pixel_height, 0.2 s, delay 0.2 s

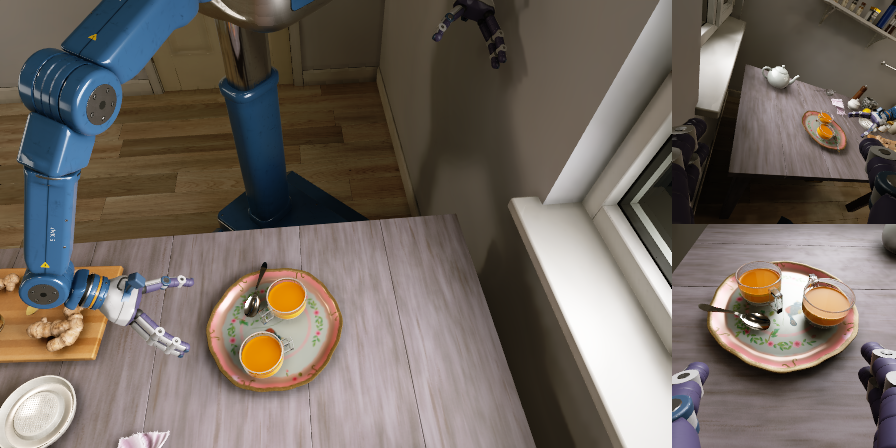R -298 783 385, 77 64 6, 13 -6 -99, 126, tips 0 -75 146, 12 74 147, -12 74 147. L 282 509 867, -19 36 -91, -94 -34 6, 126, tips 0 75 145, 12 -74 147, -12 -74 147. Camera 880, 0 79 61, 100 0 0

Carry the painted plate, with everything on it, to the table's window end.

R185316084500500500500t500500500i500500500m500500500 L441079325518522494500
